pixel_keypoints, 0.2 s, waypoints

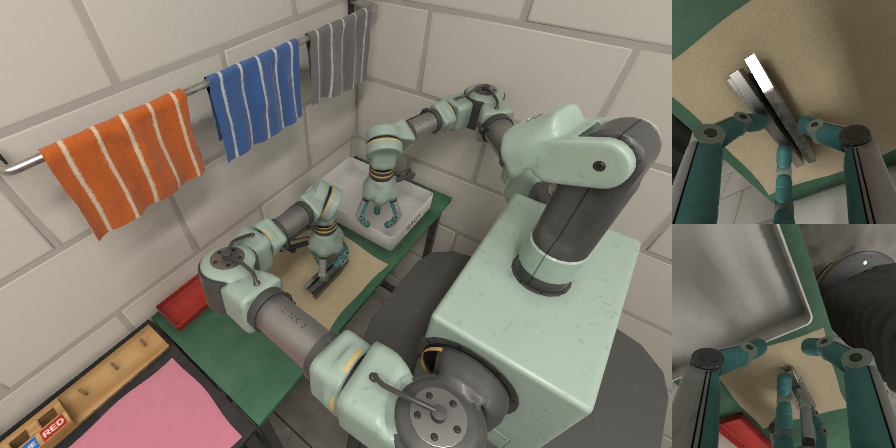R 112 -14 973, 2 69 72, -6 72 -69, 44, tips 0 -30 146, 26 15 146, -26 15 147. L -22 112 958, 3 69 72, -77 -44 46, 37, tips 0 26 147, 27 -15 146, -21 -12 146. Base. Camera 1625, -3 -70 -72

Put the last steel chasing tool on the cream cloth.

R543439500540476503540505497t500500500i500500500m500500500 L488517501482552503500571499t500500500i499501502m498499501 B500500500
